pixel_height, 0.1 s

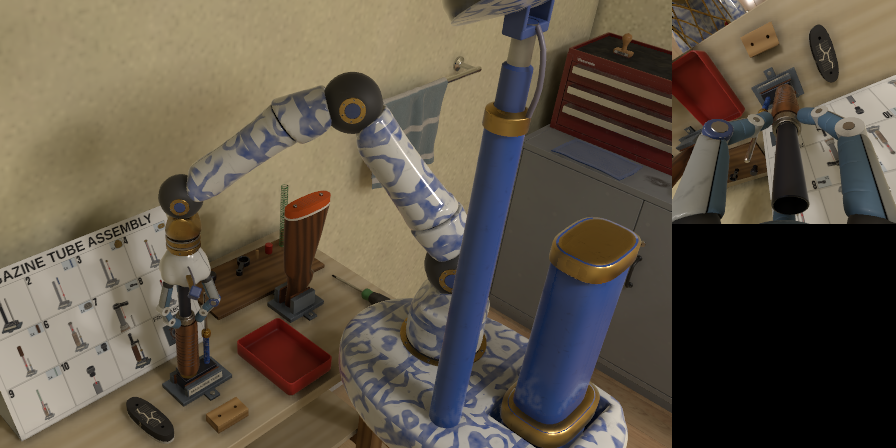R -215 906 1066, 0 100 0, -99 0 16, 34, tips 0 -23 146, 25 11 146, -21 13 146. Base. Camera 1095, 4 54 84, 100 -7 0

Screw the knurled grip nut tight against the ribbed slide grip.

R186312189500446500501t500501501i499503500m500499501 B500500500
